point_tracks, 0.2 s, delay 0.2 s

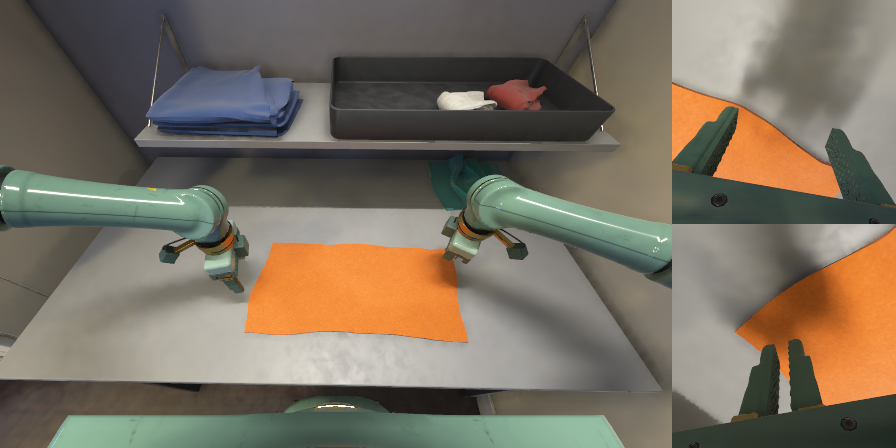R 275 69 588, 2 51 86, -51 74 -43, 10. L -225 109 562, 1 62 78, -20 -77 61, 76. Base. Head 0 52. Camera 568, 0 -62 -78
0: (471.5, 226.8, 0.485)
1: (450.6, 246.7, 0.594)
2: (446.8, 256.5, 0.581)
10: (218.0, 241.0, 0.468)
11: (238.7, 252.7, 0.591)
12: (237.0, 289.7, 0.532)
base: (0.000, 0.000, 0.000)
head: (0.000, 0.901)

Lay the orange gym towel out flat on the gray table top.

0: (503.7, 211.2, 0.430)
1: (474.9, 238.0, 0.539)
2: (470.7, 252.0, 0.519)
10: (189.9, 226.6, 0.421)
11: (218.3, 247.6, 0.536)
12: (214.7, 275.7, 0.494)
base: (0.000, 0.000, 0.001)
head: (0.002, 0.901)
